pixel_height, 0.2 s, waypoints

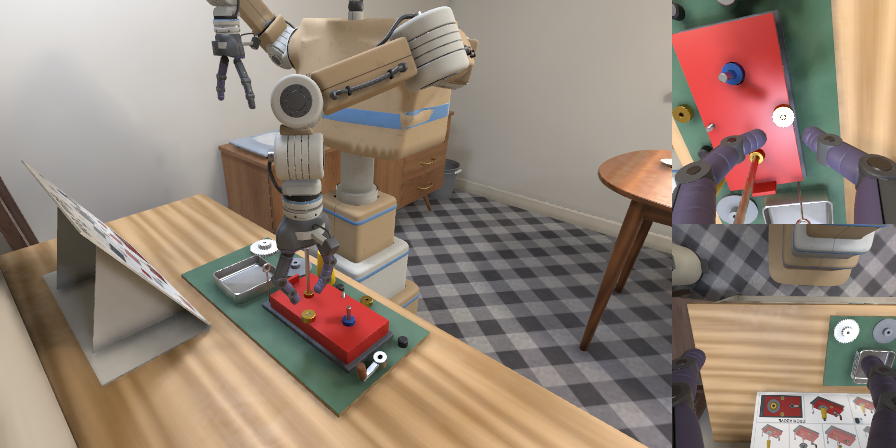R -252 184 1021, 0 100 0, 68 0 -73, 126, tips 0 -74 146, 0 74 147. L -50 411 539, 0 100 0, -80 0 -60, 29, tips 0 23 146, 0 -22 146. Base. Camera 522, 0 47 88, 100 0 0

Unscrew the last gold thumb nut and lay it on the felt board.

R235098338i500500500 L306292105500500500499t500500500i500500500 B500500500
